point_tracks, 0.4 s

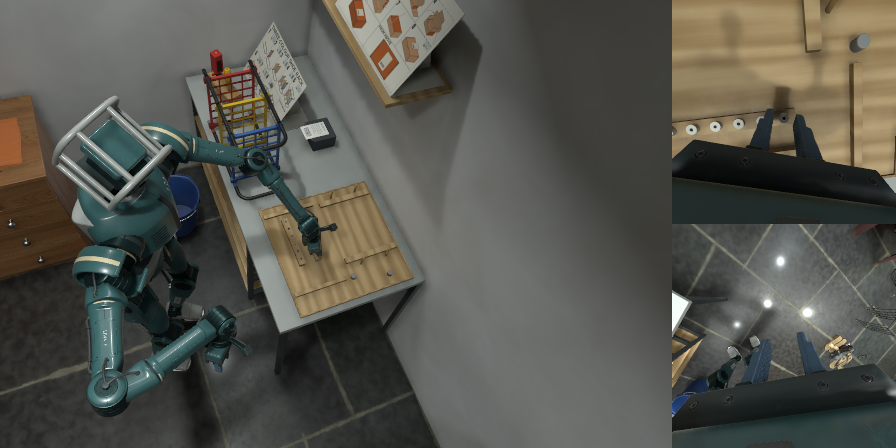R -328 395 1451, -14 70 70, -24 66 -71, 36. L -67 102 2009, 16 47 87, 7 87 -48, 28. Base. Camera 1854, 14 -49 -86
0: (220.2, 337.7, 1.368)
1: (224.8, 352.3, 1.471)
2: (217.0, 369.0, 1.431)
10: (312.0, 235.2, 1.905)
11: (318.4, 254.1, 1.997)
12: (317.8, 243.3, 2.020)
base: (0.000, 0.000, 0.000)

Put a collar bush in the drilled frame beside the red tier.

10: (310.6, 239.7, 1.928)
11: (317.0, 258.2, 2.020)
12: (316.4, 247.5, 2.044)
